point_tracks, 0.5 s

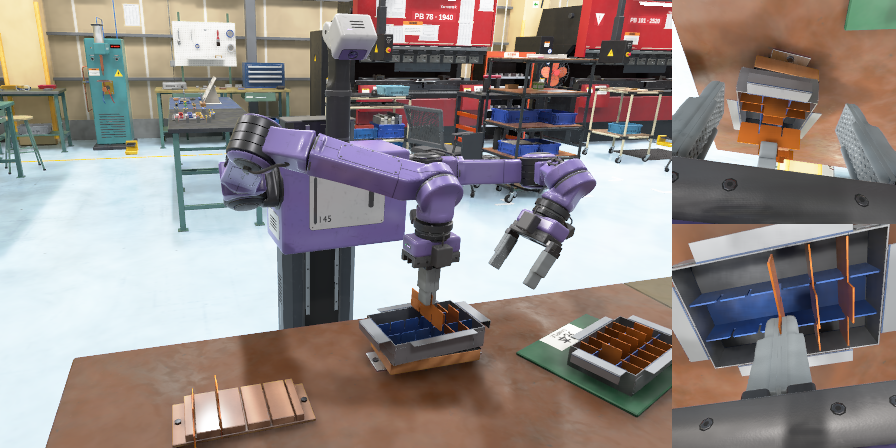R 171 136 968, -2 95 32, 93 -10 35, 1. L 355 95 1032, -52 85 7, 37 29 -88, 94. Base. Camera 560, 2 -95 -32
0: (431.1, 235.4, 0.929)
1: (421.4, 296.2, 0.965)
2: (430.9, 294.5, 0.972)
10: (544.6, 219.1, 1.024)
11: (532.2, 281.4, 0.982)
12: (493.9, 260.1, 1.082)
base: (0.000, 0.000, 0.000)

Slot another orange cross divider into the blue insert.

0: (429.8, 248.6, 0.938)
1: (420.3, 308.3, 0.973)
2: (429.5, 306.6, 0.980)
10: (544.7, 219.1, 1.024)
11: (532.2, 281.4, 0.981)
12: (493.9, 260.2, 1.082)
